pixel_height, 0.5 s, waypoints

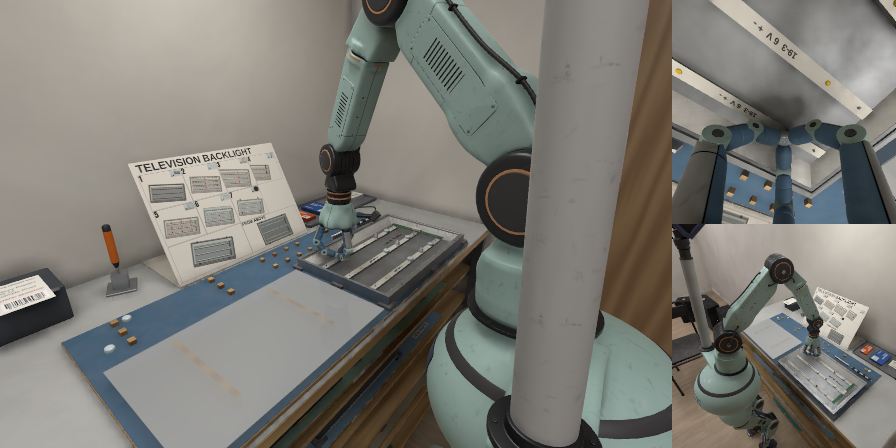R 11 413 801, 0 100 0, -56 0 -83, 11, tips 0 -13 132, 12 7 132, -12 6 132. Base. Camera 440, 1 37 93, 100 -1 0

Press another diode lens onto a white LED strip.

R337261013500500501489t500505497i491495494m508495494 B500500500
